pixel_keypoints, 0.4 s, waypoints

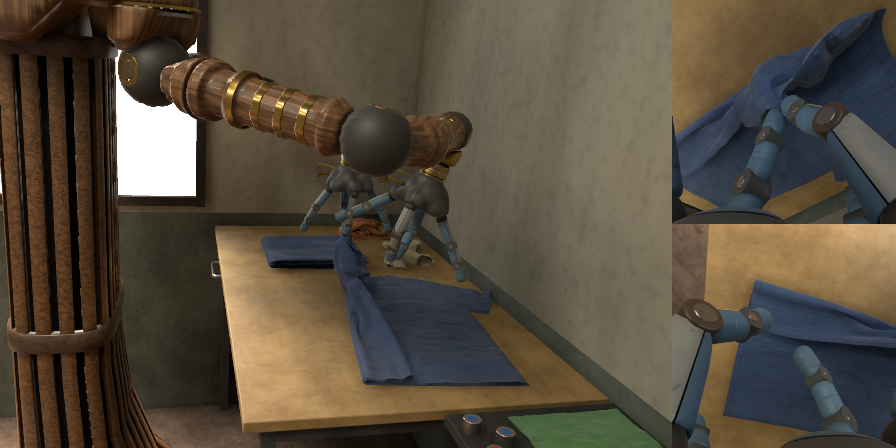R 128 62 1352, -40 90 17, 33 -3 94, 35, tips 0 -28 179, 146 0 157, 0 27 179, -146 0 157. L 30 9 1783, -6 96 27, -22 -27 94, 0, tips 0 10 182, 121 0 175, 0 -8 183, -121 0 175. Base. Camera 1484, 7 -96 -26

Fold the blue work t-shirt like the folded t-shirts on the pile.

R582466500555543502561540498t500500500i500500500m500500500r500500500 L494450501490509503491513498t500462472i500500500m500555456r500500500 B500500500
